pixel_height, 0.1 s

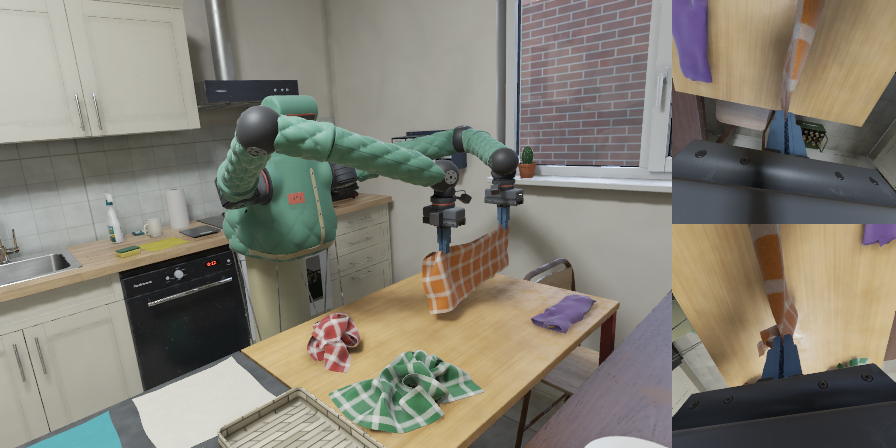R 278 369 1160, 0 100 0, 67 0 -75, 2. L 521 367 1357, 0 100 0, -63 0 78, 2. Base. Camera 707, -2 23 97, 100 8 0

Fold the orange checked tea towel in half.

R437249337500492500503 L498226337500500500502 B500500500
